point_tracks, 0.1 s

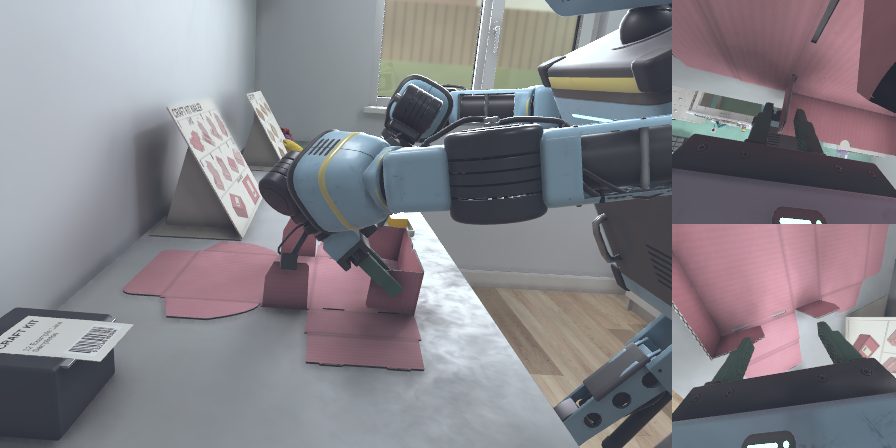R 45 -31 1002, -49 84 24, -87 -47 -12, 89. L 82 87 786, 70 69 18, 1 -26 97, 30. Base. Camera 343, 6 -96 -27
0: (390.9, 151.3, 0.973)
1: (383.4, 220.2, 1.009)
2: (333.3, 192.9, 0.995)
10: (333.8, 225.4, 0.764)
11: (388.5, 275.3, 0.810)
12: (391.8, 287.7, 0.762)
base: (0.000, 0.000, 0.000)

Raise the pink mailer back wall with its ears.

0: (388.3, 155.0, 0.975)
1: (380.9, 223.6, 1.011)
2: (330.6, 196.1, 0.997)
10: (326.8, 196.6, 0.753)
11: (376.8, 253.0, 0.804)
12: (379.5, 265.1, 0.751)
